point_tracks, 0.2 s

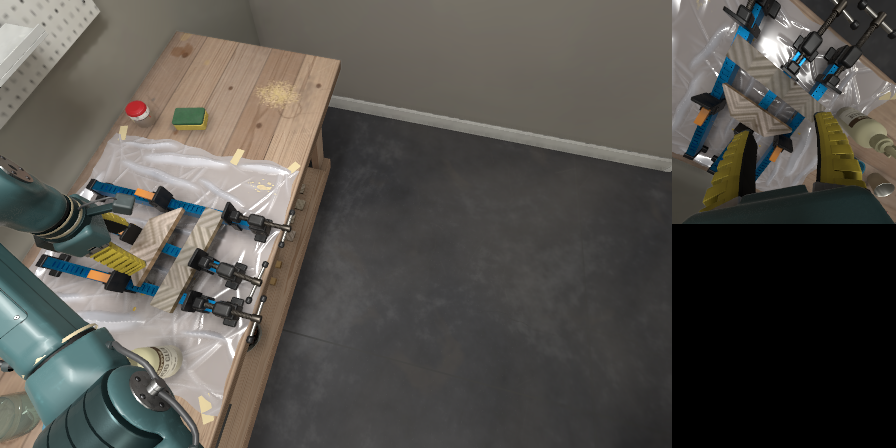R -390 43 525, 1 36 93, 56 77 -30, 72. Base. Camera 725, 0 -36 -93
0: (71.6, 222.6, 0.413)
1: (120.1, 226.9, 0.539)
2: (136.6, 265.8, 0.511)
base: (0.000, 0.000, 0.000)

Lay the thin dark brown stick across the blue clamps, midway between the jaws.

0: (72.0, 223.1, 0.413)
1: (120.3, 227.5, 0.539)
2: (136.6, 266.0, 0.511)
base: (-0.001, -0.037, 0.033)
